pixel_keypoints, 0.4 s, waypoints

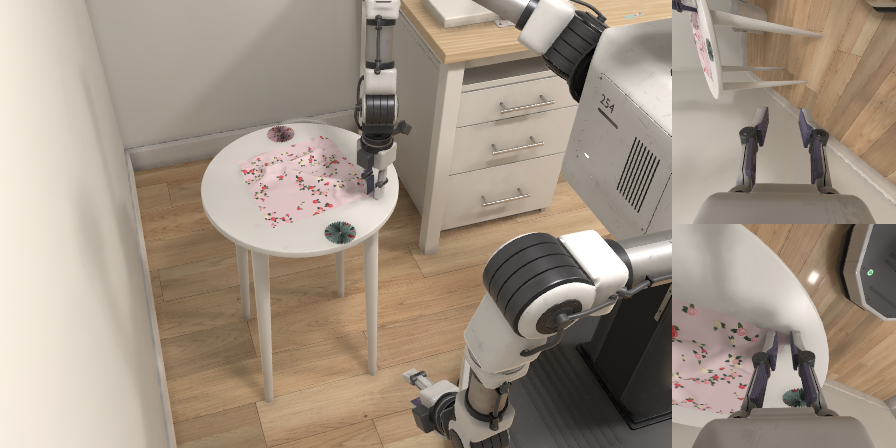R 84 -77 1556, -1 72 70, 75 46 -47, 17. L 137 284 1203, -30 -5 95, 32 94 15, 40. Camera 1662, 0 -72 -70

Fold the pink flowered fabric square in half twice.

R538385504530444502541453504 L609777500584768500573722500
